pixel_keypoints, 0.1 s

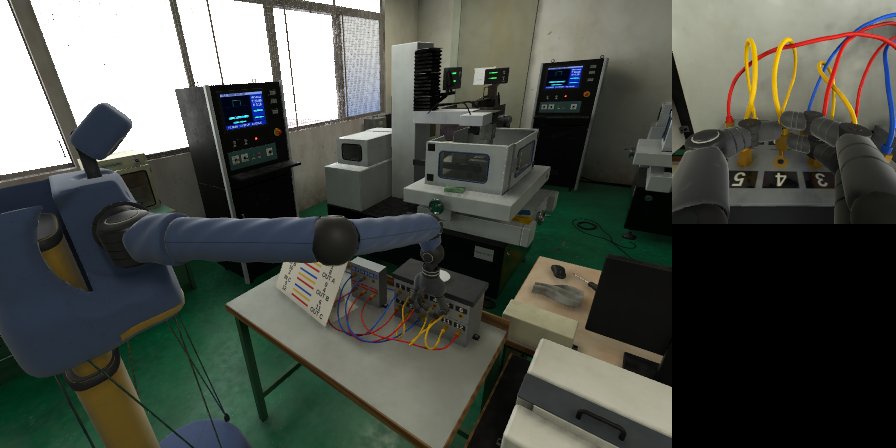R 338 331 1197, 7 89 45, -75 -25 61, 1, tips 0 -14 159, 15 5 161, -15 14 161. Base. Camera 1787, -7 -91 -40

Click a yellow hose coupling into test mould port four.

R593592503591631505589630499t500515491i500489492m500486492 B500500500
